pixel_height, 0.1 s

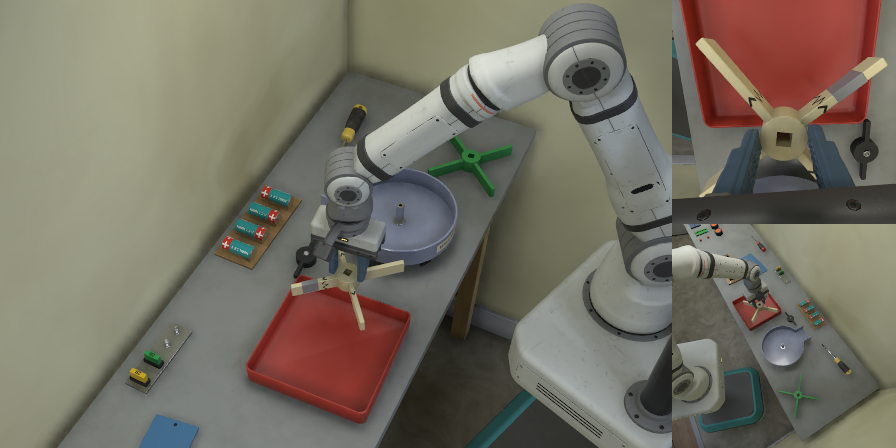R 18 1117 882, 0 100 1, -94 0 35, 39. Base. Camera 1268, 0 75 66, 100 0 0

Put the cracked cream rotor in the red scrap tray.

R332297139499503500495 B500500500
